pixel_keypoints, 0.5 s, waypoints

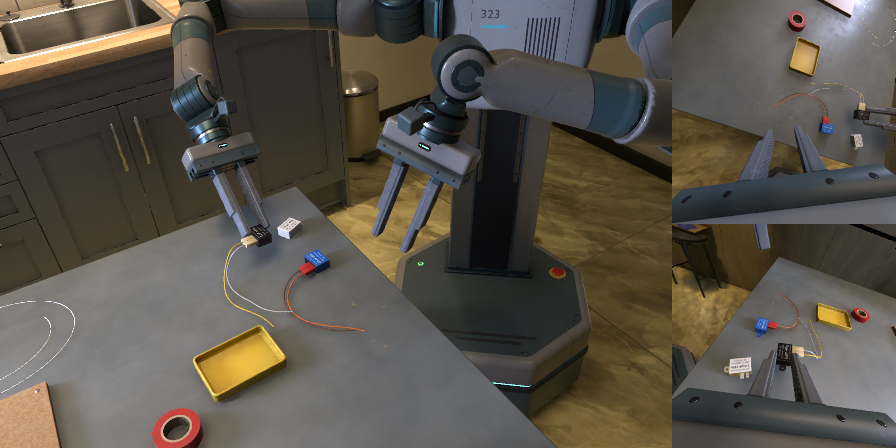R -145 4 1048, 43 89 -13, -80 31 -51, 27. L 85 16 870, -29 83 49, -82 -47 32, 38. Camera 679, -8 -80 -60

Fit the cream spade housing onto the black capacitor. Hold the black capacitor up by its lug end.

R371407584397487569387492586 L585409501540501500573529500
